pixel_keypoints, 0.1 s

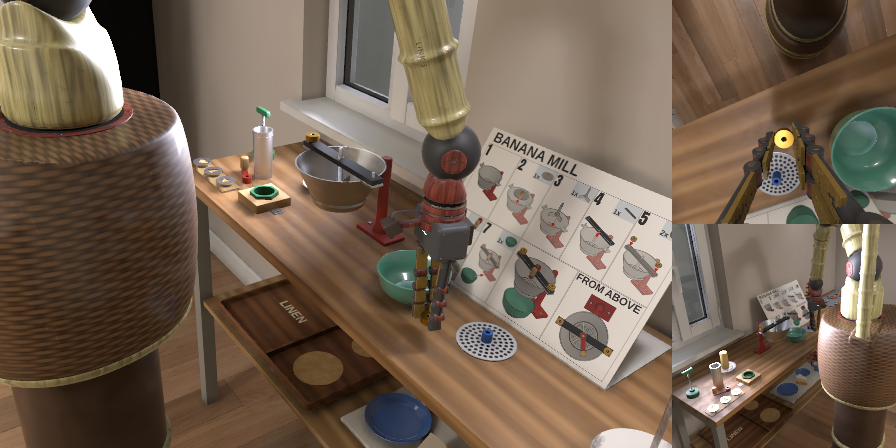R 152 142 1018, -3 88 47, -26 -47 85, 26. Base. Camera 665, 5 -88 -48

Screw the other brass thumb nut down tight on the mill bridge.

R597495502592597515583587491 B500500500
